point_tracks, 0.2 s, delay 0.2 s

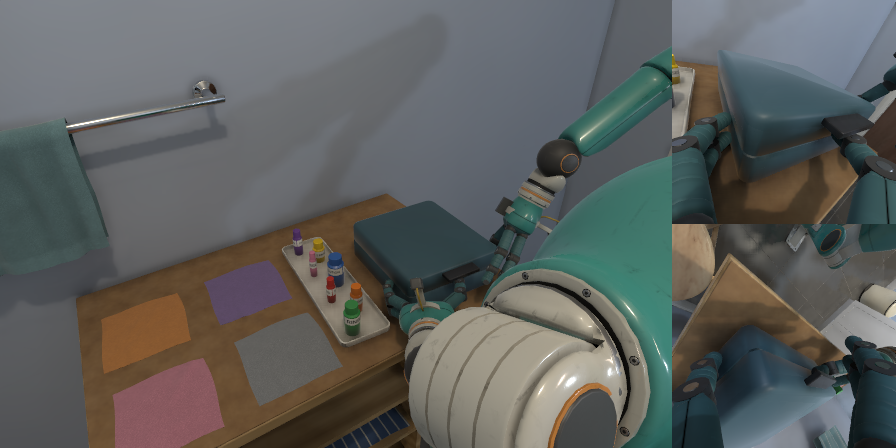R 295 84 841, -45 85 27, -19 20 -96, 126, tips 0 -78 144, 12 74 146, -12 74 147. L 167 116 818, 15 -37 92, 96 -18 -23, 110, tips 0 62 145, 12 -64 146, -12 -66 146. Camera 593, -5 -84 -54
0: (521.9, 213.2, 0.809)
1: (482.1, 256.0, 0.911)
2: (493.1, 278.7, 0.771)
3: (0.000, -0.078, 0.144)
4: (0.012, 0.074, 0.146)
5: (-0.012, 0.074, 0.147)
10: (426.2, 321.5, 0.707)
11: (458.7, 279.6, 0.803)
12: (389.4, 289.7, 0.832)
13: (0.000, 0.062, 0.145)
14: (0.012, -0.064, 0.146)
15: (-0.012, -0.066, 0.146)

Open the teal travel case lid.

0: (521.0, 213.9, 0.807)
1: (480.8, 257.2, 0.906)
2: (492.2, 279.1, 0.771)
3: (0.000, -0.069, 0.148)
10: (427.5, 320.6, 0.709)
11: (456.7, 279.5, 0.805)
12: (394.5, 288.7, 0.833)
13: (0.000, 0.064, 0.145)
14: (0.012, -0.059, 0.147)
15: (-0.012, -0.058, 0.147)
